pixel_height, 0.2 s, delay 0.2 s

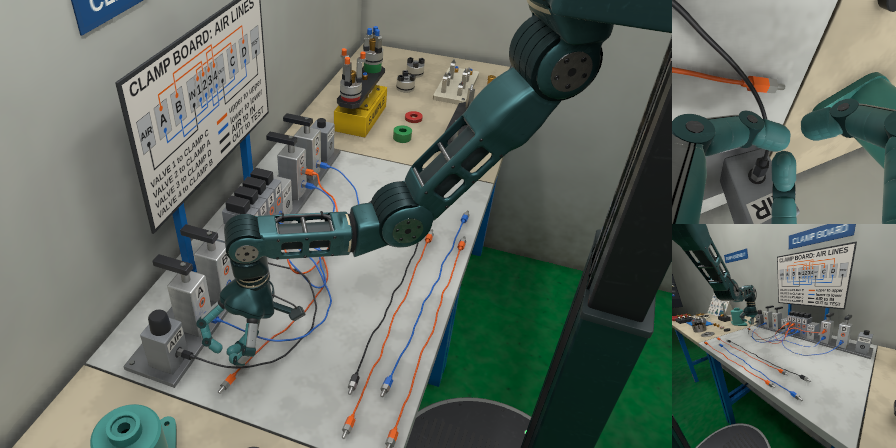R -191 906 715, -34 82 -47, -48 -58 -67, 16, tips 0 -5 135, 19 11 136, -19 11 136. Base. Camera 973, 0 64 77, 100 0 0

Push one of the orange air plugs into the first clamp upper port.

R227356067500500500510t500525480i500500500m500500500 B500500500
